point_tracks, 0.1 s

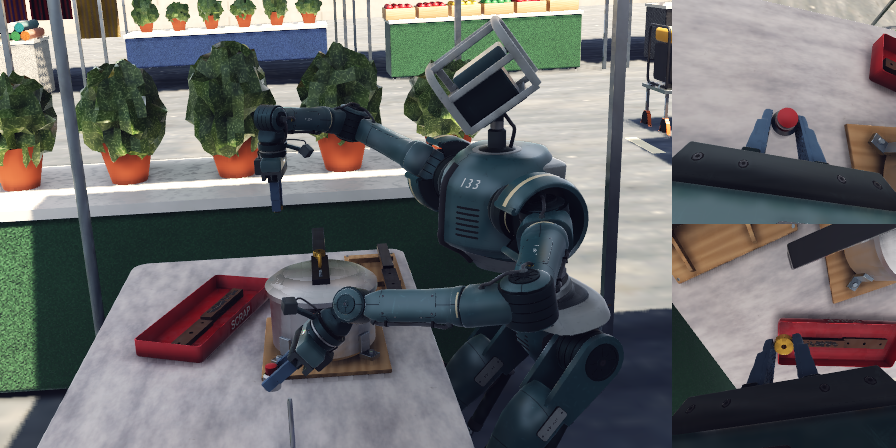R -140 -47 2046, 6 95 30, -7 31 -95, 24. L -115 276 1537, -71 65 28, 9 -30 95, 31. Base. Camera 793, -5 -95 -30
0: (272.3, 154.4, 2.010)
1: (277.5, 200.8, 2.067)
2: (275.0, 206.1, 2.025)
10: (317.9, 336.0, 1.504)
11: (273.2, 370.5, 1.561)
12: (268.6, 384.0, 1.513)
base: (0.000, 0.000, 0.000)

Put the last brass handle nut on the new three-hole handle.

0: (278.2, 157.1, 1.953)
1: (281.8, 206.3, 1.999)
2: (282.6, 208.6, 1.980)
10: (317.9, 335.8, 1.504)
11: (271.9, 374.3, 1.546)
12: (270.1, 379.6, 1.527)
